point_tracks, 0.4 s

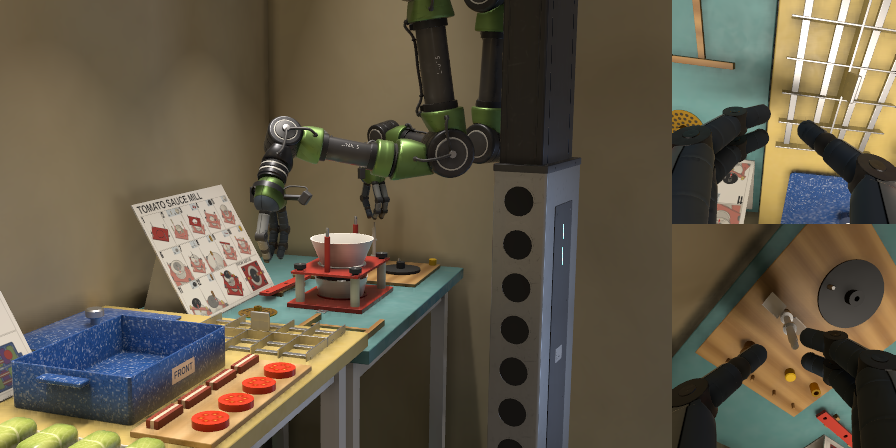R 109 -31 2562, 4 99 10, 49 7 -87, 28, tips 0 -23 146, 12 22 147, -12 22 147. L -131 58 1797, 0 99 16, -32 15 -93, 23, tips 0 20 145, 12 -20 146, -12 -20 146. Base. Camera 536, 0 -99 -16
0: (371.5, 170.5, 2.550)
1: (368.4, 211.7, 2.583)
2: (377.2, 212.7, 2.542)
3: (0.000, -0.023, 0.146)
4: (0.012, 0.022, 0.147)
5: (-0.012, 0.022, 0.147)
10: (269.3, 192.5, 1.778)
11: (266.1, 253.5, 1.777)
12: (274.3, 249.6, 1.817)
13: (0.000, 0.020, 0.145)
14: (0.012, -0.020, 0.146)
15: (-0.012, -0.020, 0.146)
base: (0.000, 0.000, 0.000)

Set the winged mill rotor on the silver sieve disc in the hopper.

0: (370.9, 182.7, 2.544)
1: (367.9, 223.8, 2.577)
2: (376.6, 225.0, 2.536)
10: (269.3, 192.6, 1.778)
11: (266.0, 253.5, 1.777)
12: (274.3, 249.6, 1.817)
13: (0.000, 0.021, 0.146)
